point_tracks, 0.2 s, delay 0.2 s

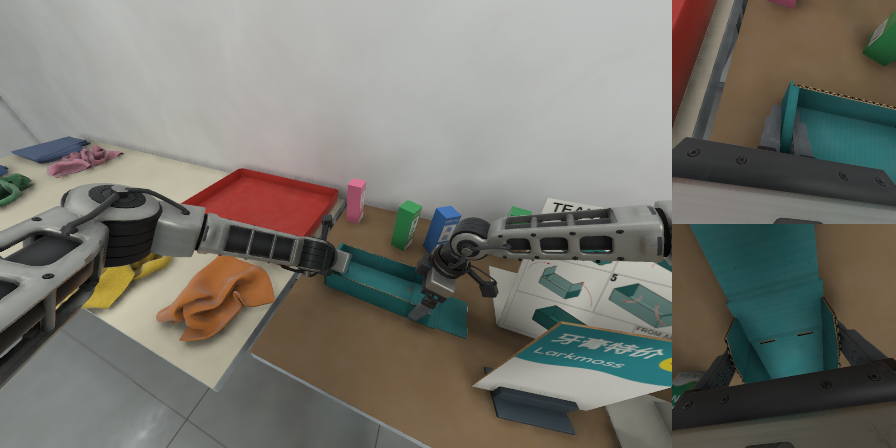R 203 170 547, -19 69 70, -42 58 -70, 110. L 8 99 645, 28 19 94, 91 27 -32, 9. Base. Head 0 40. Camera 1317, 0 -77 -64
0: (444.5, 265.1, 0.464)
1: (422.3, 273.1, 0.592)
2: (413.4, 315.8, 0.502)
10: (324.2, 255.2, 0.532)
11: (342.3, 258.9, 0.640)
12: (333.1, 255.7, 0.650)
base: (0.000, 0.000, 0.000)
head: (0.000, 0.699)

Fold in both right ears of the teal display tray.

0: (444.9, 268.5, 0.468)
1: (424.5, 276.4, 0.596)
2: (415.9, 319.4, 0.506)
10: (322.9, 255.6, 0.536)
11: (339.8, 258.4, 0.646)
12: (333.6, 256.1, 0.652)
